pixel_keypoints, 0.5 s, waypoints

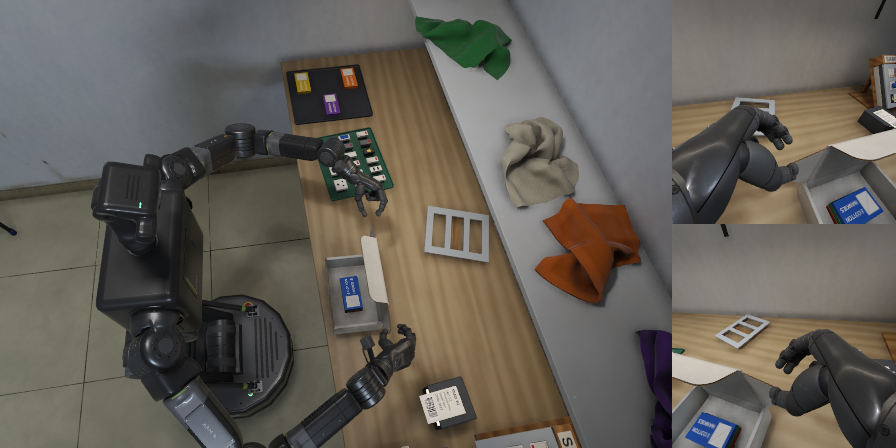R 155 291 1208, -8 -29 95, 99 -15 3, 26, tips 15 26 124, 23 67 125, 7 67 125, -10 40 66, -21 40 59. L 110 -37 1382, 10 95 30, -99 11 -1, 26, tips 15 -27 124, 24 -67 125, 6 -67 125, -10 -40 66, -21 -39 60. Base. Camera 2234, 3 -47 -88

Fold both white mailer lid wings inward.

R566687521546655519565652521t500500500i500499499r500499500l500500499 L534435505529491508540490510t500500500i501501500m500500500r500500500l500500500 B500500500
